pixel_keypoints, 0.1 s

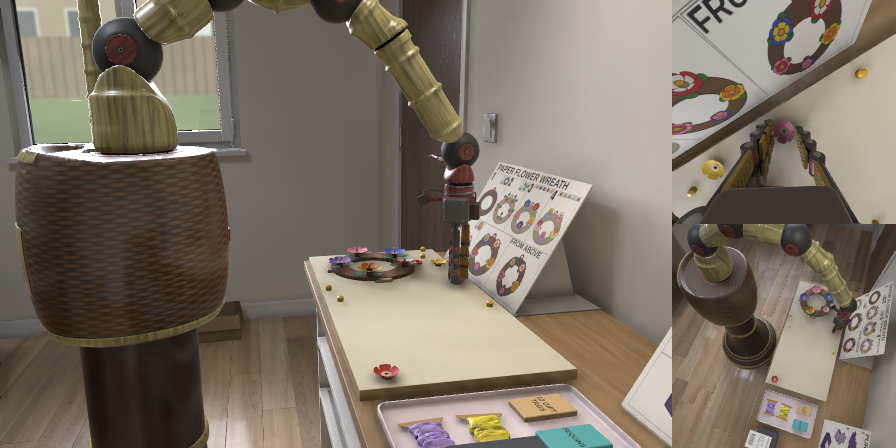R 277 110 1268, 2 97 23, -36 22 -91, 33. Base. Camera 445, -2 -97 -22

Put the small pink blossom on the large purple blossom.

R620491499621563497617572502 B500500500
